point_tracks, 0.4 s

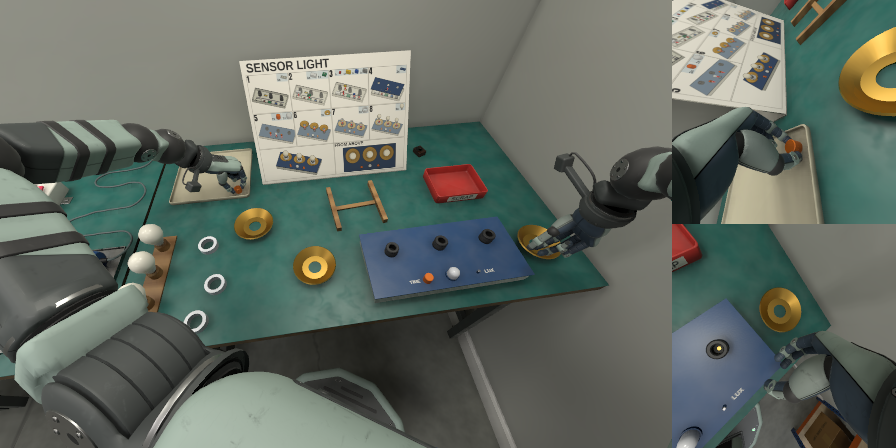R 395 45 516, -55 57 61, 82 22 53, 26, tips 12 20 104, 20 59 105, 6 58 105, -8 34 55. L -269 -100 721, 0 58 82, -79 50 -35, 5, tips 13 -25 104, 13 -50 105, 6 -37 60, -9 -34 53. Base. Head 22 54. Camera 546, 0 -58 -81
0: (609.6, 209.2, 0.443)
1: (531.9, 244.1, 0.504)
2: (541.7, 248.1, 0.528)
3: (0.012, 0.020, 0.104)
4: (0.020, 0.059, 0.105)
5: (0.006, 0.058, 0.105)
6: (-0.008, 0.034, 0.055)
10: (221.2, 151.5, 0.623)
11: (232.4, 188.7, 0.717)
12: (240.9, 184.5, 0.725)
13: (0.013, -0.025, 0.104)
14: (0.013, -0.050, 0.105)
15: (0.006, -0.037, 0.060)
16: (-0.009, -0.034, 0.053)
base: (0.000, 0.000, 0.000)
head: (0.384, 0.944)

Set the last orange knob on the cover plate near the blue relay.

0: (609.9, 209.4, 0.442)
1: (532.1, 244.2, 0.504)
2: (541.9, 248.2, 0.528)
4: (0.020, 0.060, 0.105)
6: (-0.008, 0.034, 0.056)
10: (235.4, 137.9, 0.585)
11: (246.1, 178.6, 0.680)
12: (253.0, 175.1, 0.687)
13: (0.014, -0.040, 0.100)
14: (0.015, -0.038, 0.101)
15: (0.006, -0.037, 0.055)
16: (-0.009, -0.034, 0.050)
